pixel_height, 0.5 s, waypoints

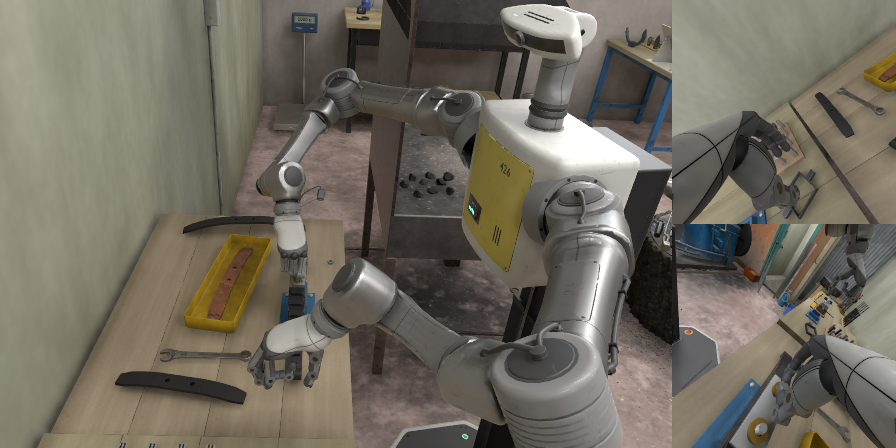R -55 791 1062, 1 100 1, 17 1 -99, 4, tips 17 37 122, 19 65 123, 7 49 67, -11 46 60. L -46 705 659, 0 100 0, 100 0 2, 50, tips 13 -17 134, 26 -84 135, 7 -84 135, -11 -44 72. Base. Camera 939, 3 52 86, 100 -5 0

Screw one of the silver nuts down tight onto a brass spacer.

R296274149499541501501t500499500i500501500m500499500r500499501 L287378233500500500500t499501500i500499500m500499500r500500500 B500500500
